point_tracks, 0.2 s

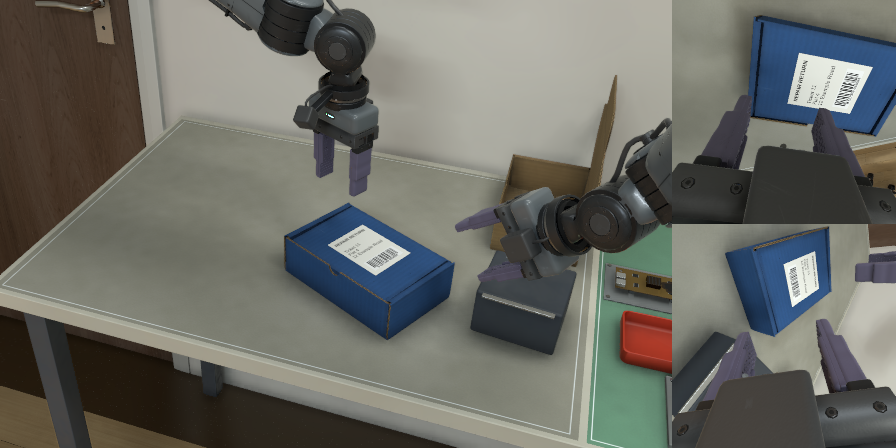R 185 31 971, -56 20 81, -42 -90 -6, 60. L 8 -70 1117, -2 82 57, 70 42 -58, 60. Base. Camera 1540, 3 -82 -57
0: (552.7, 228.9, 0.874)
1: (491.8, 275.4, 0.973)
2: (466.2, 219.1, 0.968)
10: (342.4, 101.0, 1.049)
11: (359.6, 185.9, 1.094)
12: (321.6, 165.1, 1.141)
base: (0.000, 0.000, 0.000)

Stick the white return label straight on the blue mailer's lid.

0: (553.0, 229.1, 0.874)
1: (492.1, 275.6, 0.973)
2: (466.4, 219.4, 0.968)
10: (338.9, 95.1, 1.050)
11: (356.1, 180.1, 1.096)
12: (318.3, 159.4, 1.142)
